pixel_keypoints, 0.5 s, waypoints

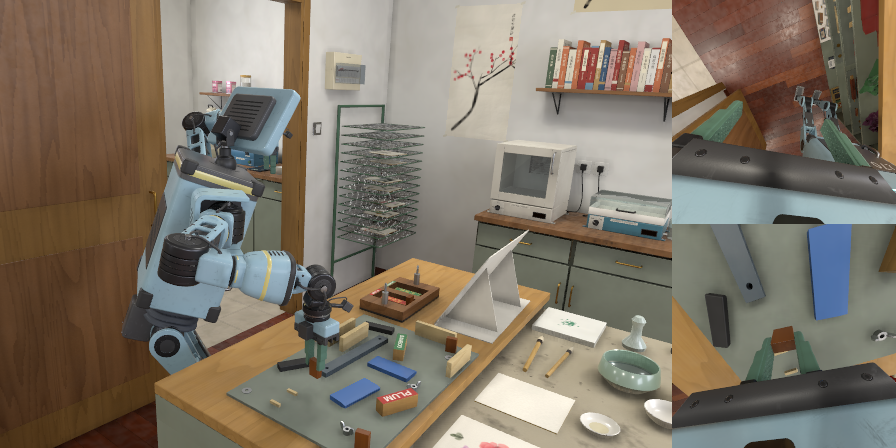R -51 338 1280, -4 97 26, 70 21 -68, 29. L -267 -223 2101, -4 96 26, 33 26 -91, 110. Base. Camera 742, 4 -96 -26

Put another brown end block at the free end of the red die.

R480626497473688495484698499 L433371500437420500430412500 B500500500
